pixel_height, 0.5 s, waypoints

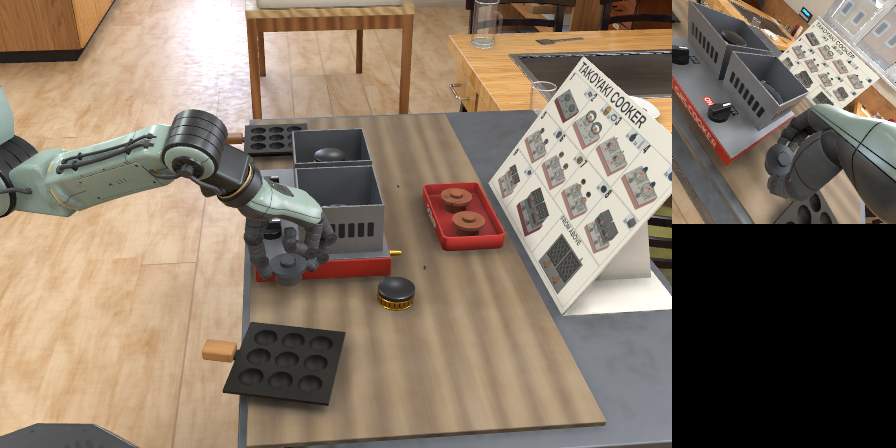R -74 631 895, 0 100 0, 90 0 43, 49, tips 19 22 149, 31 90 150, 8 91 150, -13 51 68. Camera 719, 0 53 85, 100 0 0

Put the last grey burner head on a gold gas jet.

R286247115500500500485t503531492i498483496m500483495r500500500
